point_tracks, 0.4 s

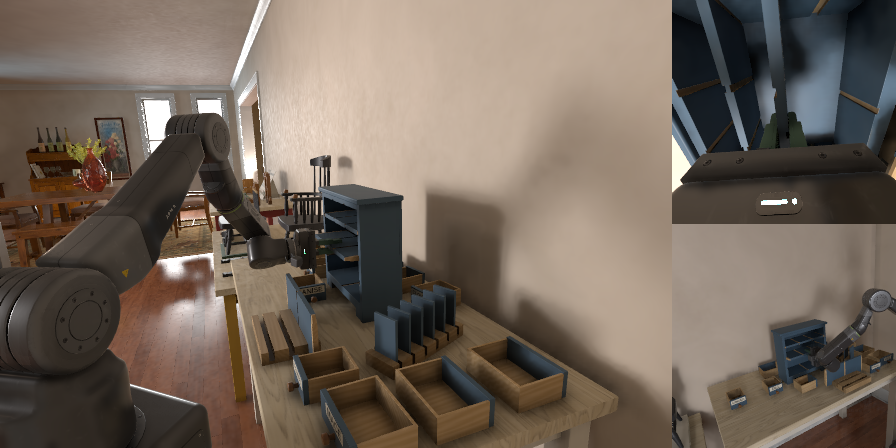R 5 62 1084, 95 -9 30, 3 98 21, 12. Base. Camera 1252, -4 -98 -21
0: (297.1, 248.5, 1.048)
1: (336.6, 238.7, 1.081)
2: (336.9, 249.1, 1.087)
base: (0.000, 0.000, 0.000)

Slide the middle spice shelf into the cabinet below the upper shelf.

0: (309.1, 247.3, 1.058)
1: (347.9, 239.3, 1.092)
2: (348.1, 245.7, 1.096)
